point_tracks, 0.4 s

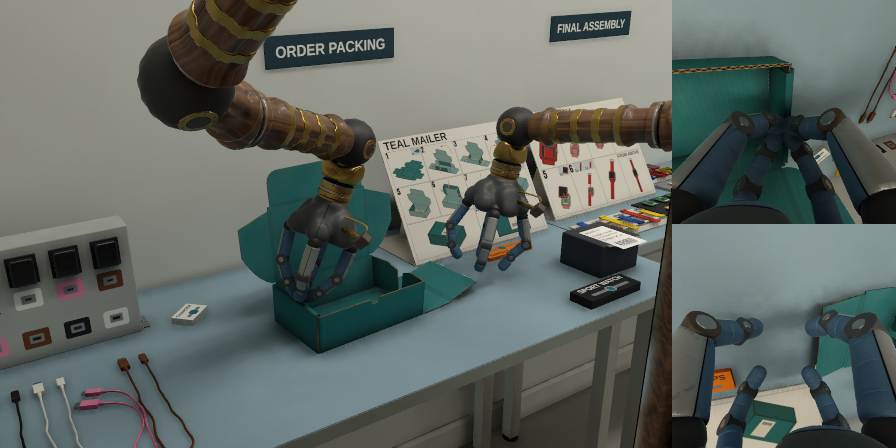R 310 70 1376, -19 94 29, -95 -25 18, 76, tips 0 -48 179, 48 0 179, 0 48 179, -48 0 179. L -61 123 1152, -31 93 20, -15 16 -98, 1, tips 0 10 175, 9 0 176, 0 -10 176, -9 0 176. Base. Camera 590, -4 -94 -34
0: (494.9, 202.7, 1.341)
1: (502.6, 261.7, 1.367)
2: (458.0, 250.0, 1.384)
3: (0.000, -0.048, 0.179)
4: (0.048, 0.000, 0.179)
5: (0.000, 0.048, 0.179)
6: (-0.048, 0.000, 0.179)
10: (321.5, 229.6, 1.129)
11: (299.6, 293.2, 1.142)
12: (301.9, 290.2, 1.163)
13: (0.000, 0.010, 0.175)
14: (0.009, 0.000, 0.176)
15: (0.000, -0.010, 0.176)
16: (-0.009, 0.000, 0.176)
base: (0.000, 0.000, 0.000)

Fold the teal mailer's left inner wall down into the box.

0: (493.9, 202.0, 1.342)
1: (501.9, 260.8, 1.368)
2: (457.4, 249.4, 1.386)
10: (320.5, 236.8, 1.133)
11: (299.6, 299.8, 1.149)
12: (301.8, 296.5, 1.169)
13: (0.000, 0.001, 0.169)
14: (-0.006, 0.000, 0.163)
15: (0.000, 0.007, 0.164)
16: (0.007, 0.000, 0.164)
